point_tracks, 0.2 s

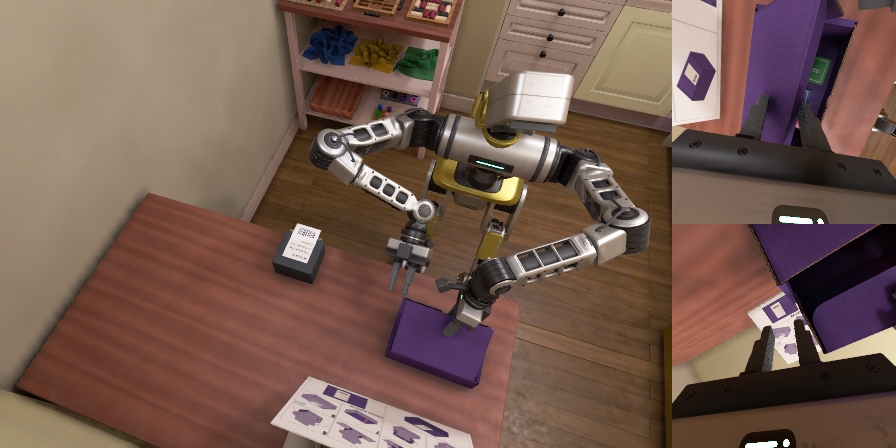R 162 166 1148, -29 96 -3, 85 24 -47, 26. L 275 239 1066, -27 63 73, 36 -64 68, 38. Base. Camera 2059, -3 -51 -86
0: (410.3, 242.5, 1.151)
1: (389.3, 284.2, 1.158)
2: (405.6, 289.7, 1.137)
10: (474.0, 297.0, 0.978)
11: (451.5, 312.9, 1.086)
12: (447.1, 332.0, 1.046)
base: (0.000, 0.000, 0.000)

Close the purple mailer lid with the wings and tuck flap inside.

0: (399.4, 235.0, 1.141)
1: (382.2, 277.7, 1.162)
2: (396.7, 282.7, 1.132)
10: (474.5, 290.8, 1.005)
11: (451.3, 312.1, 1.105)
12: (447.6, 329.8, 1.058)
